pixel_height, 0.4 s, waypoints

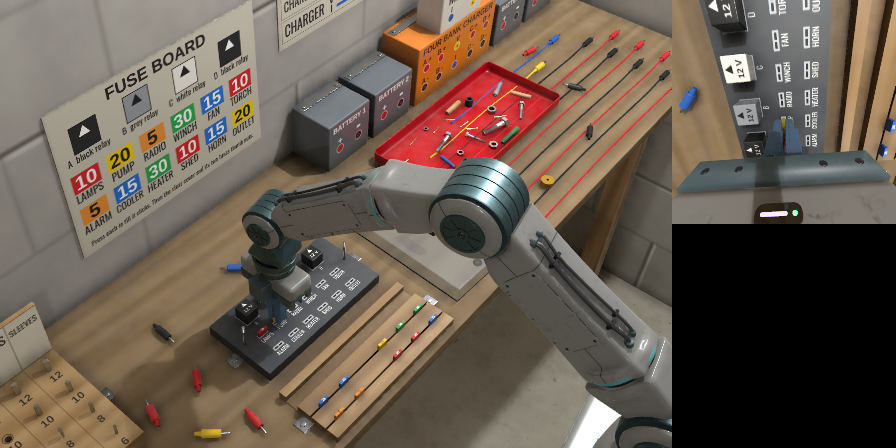R -84 1107 858, -1 100 0, 75 1 -66, 4. Base. Camera 1150, 1 72 69, 100 -1 0

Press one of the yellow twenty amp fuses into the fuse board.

R277318028500500500496 B500500500
